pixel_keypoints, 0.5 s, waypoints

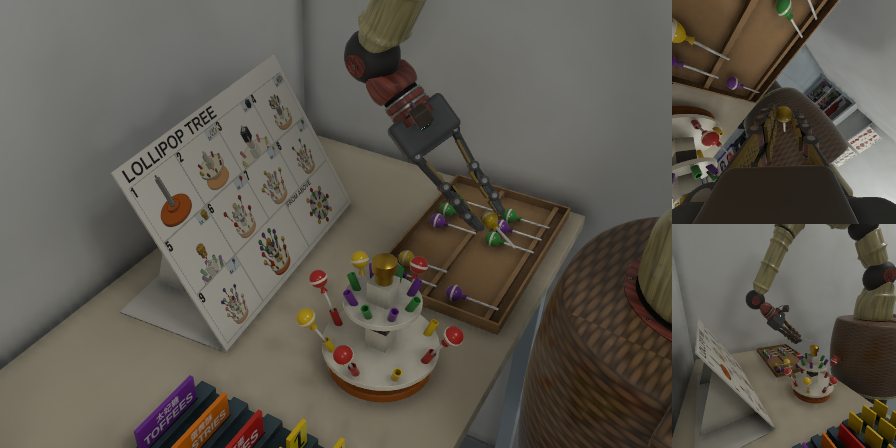R 215 -20 1101, 59 81 5, 81 -59 -4, 25. Base. Camera 788, 0 -81 -59

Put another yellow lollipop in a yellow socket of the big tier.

R599387473634503469657482449 B500500500
